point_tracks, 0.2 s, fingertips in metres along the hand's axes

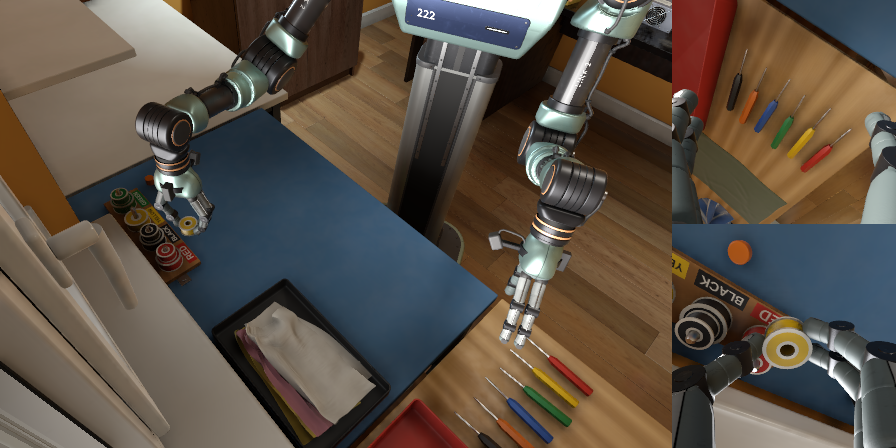R -309 -4 939, -7 70 72, 98 19 -9, 29, tips 0 -22 145, 12 22 146, -12 25 147. L 301 148 771, -20 86 46, 31 -39 87, 126, tips 0 75 145, 12 -74 147, -12 -74 147. Base. Camera 837, 5 -63 -77
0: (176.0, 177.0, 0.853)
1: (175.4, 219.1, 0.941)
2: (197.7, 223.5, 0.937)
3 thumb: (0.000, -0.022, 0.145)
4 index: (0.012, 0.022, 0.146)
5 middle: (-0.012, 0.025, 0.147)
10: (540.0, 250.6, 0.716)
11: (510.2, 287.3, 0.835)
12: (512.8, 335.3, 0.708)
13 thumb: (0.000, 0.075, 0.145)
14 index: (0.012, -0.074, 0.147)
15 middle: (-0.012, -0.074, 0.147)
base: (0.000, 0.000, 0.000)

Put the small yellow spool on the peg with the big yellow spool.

0: (161.1, 166.7, 0.866)
1: (165.2, 209.7, 0.953)
2: (180.4, 212.9, 0.950)
3 thumb: (0.000, -0.010, 0.141)
4 index: (0.012, 0.015, 0.144)
5 middle: (-0.012, 0.014, 0.144)
10: (539.9, 250.6, 0.716)
11: (510.2, 287.3, 0.835)
12: (512.7, 335.3, 0.708)
14 index: (0.012, -0.073, 0.146)
